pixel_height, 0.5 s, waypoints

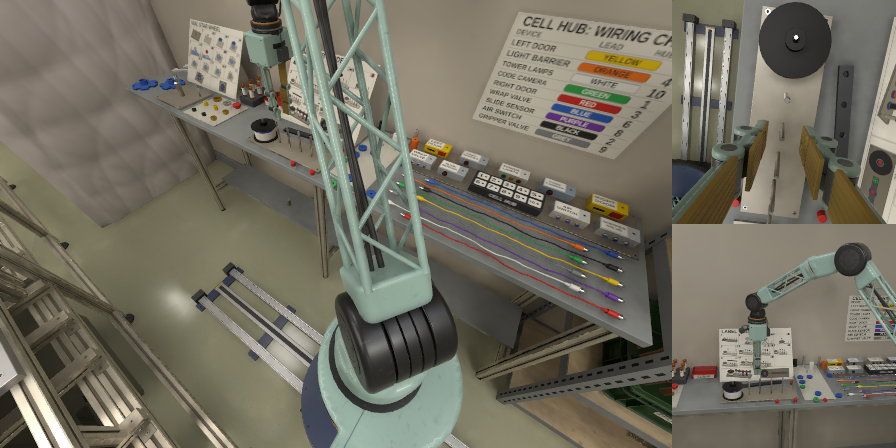R -201 451 911, 0 100 0, 58 0 82, 39. Base. Camera 612, 0 77 63, 100 0 0

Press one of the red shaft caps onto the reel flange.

R330123120500500500496 B500500500
